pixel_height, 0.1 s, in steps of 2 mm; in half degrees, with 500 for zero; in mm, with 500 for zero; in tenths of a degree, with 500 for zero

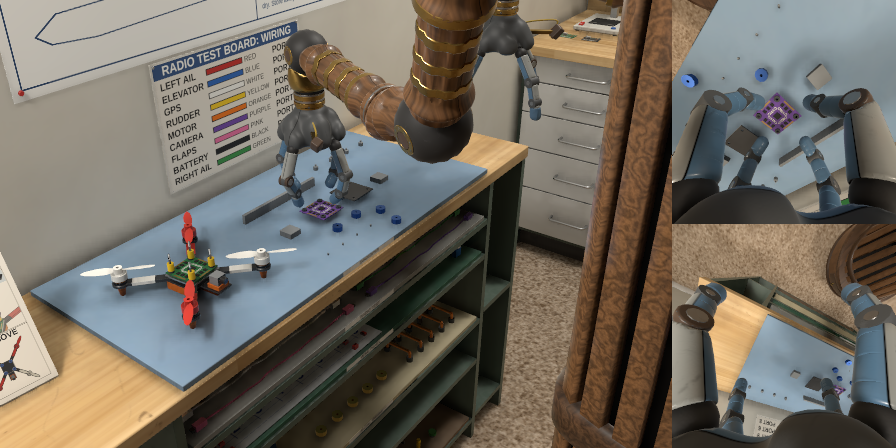R 324 537 1479, 0 100 0, -83 0 -55, 195, tips 0 -110 179, 109 0 179, 0 109 179, -109 0 179. L -66 659 1316, 0 100 0, -61 0 -79, 80, tips 0 50 179, 50 0 179, 0 -50 179, -49 0 179. Base. Camera 1598, -2 49 87, 100 3 0

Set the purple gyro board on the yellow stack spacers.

R496097530 L319186469500501500501t500500500i500500500m500500500r500500500 B500500500
